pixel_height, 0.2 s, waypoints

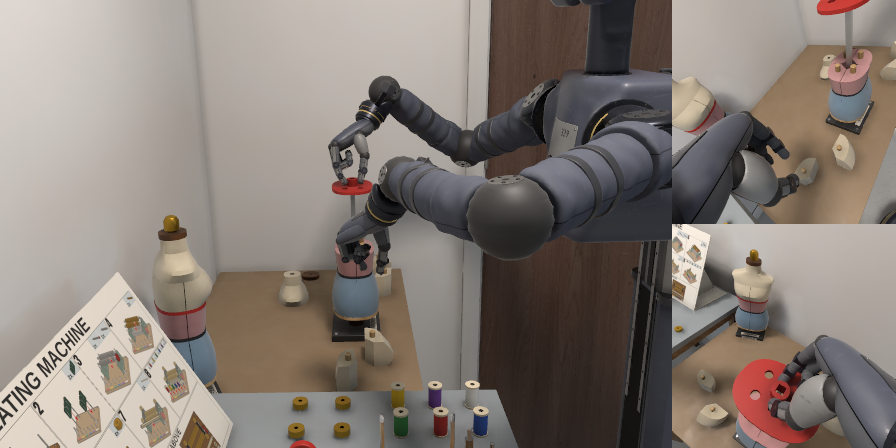R 23 320 1389, 9 91 -40, -98 2 -19, 10, tips 15 29 125, 15 63 125, 7 45 65, -10 42 57, -21 41 52. L 50 418 1110, 15 97 20, 81 0 -59, 10, tips 14 -29 124, 15 -66 126, 6 -44 74, -10 -40 66, -21 -39 60. Base. Camera 680, -1 29 96, 100 3 0

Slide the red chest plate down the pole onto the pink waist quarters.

R351188338500501501490t500507498i501492498m500500500r500500499l500500500 L370264262500500500501t500500500i500500500m500500500r500500500l499500499 B500500500
